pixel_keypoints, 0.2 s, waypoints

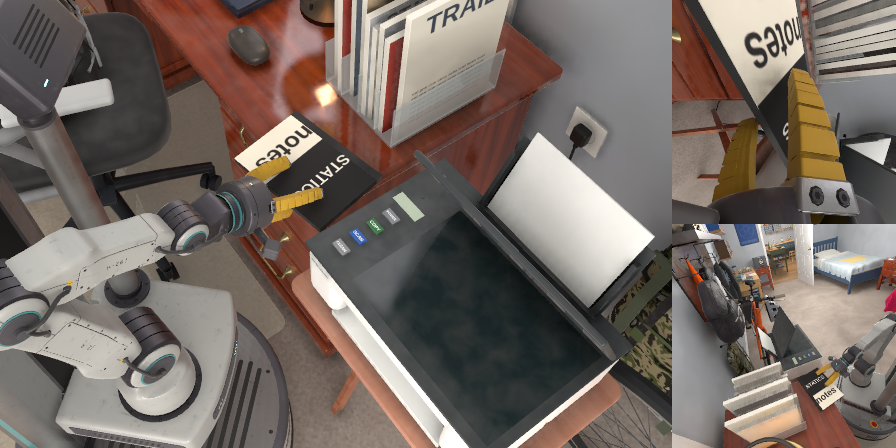R -65 -61 1212, 66 -27 70, 33 -73 -59, 70. Camera 998, 0 -54 -84

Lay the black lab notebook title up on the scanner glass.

R408472501454471497468418503
